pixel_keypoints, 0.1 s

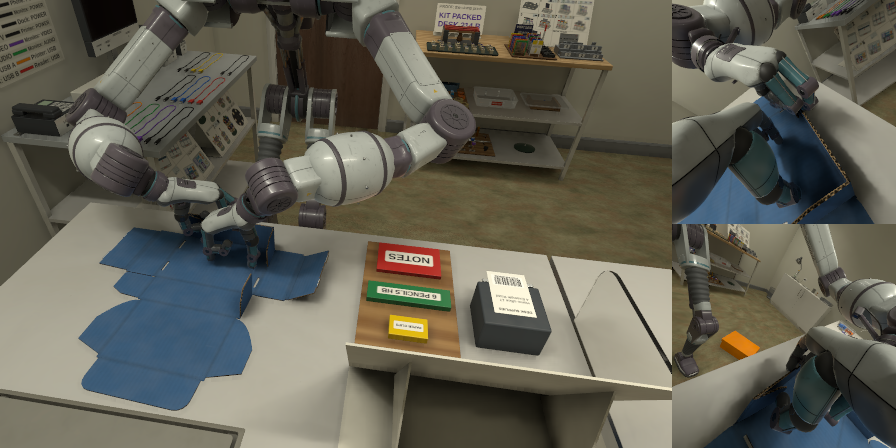R -291 8 1020, 15 74 65, 94 -32 15, 25, tips 24 26 133, 25 90 135, 9 54 93. L -239 77 971, -4 80 60, 98 15 -14, 51, tips 22 -9 153, 21 -107 155, 8 -55 93. Base. Camera 681, 3 -79 -61

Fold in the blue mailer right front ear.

R353445500365509501380501500t500500501i500500500m499500500 L390497514407562514384556512t496492500i501499500m501500500 B500500500
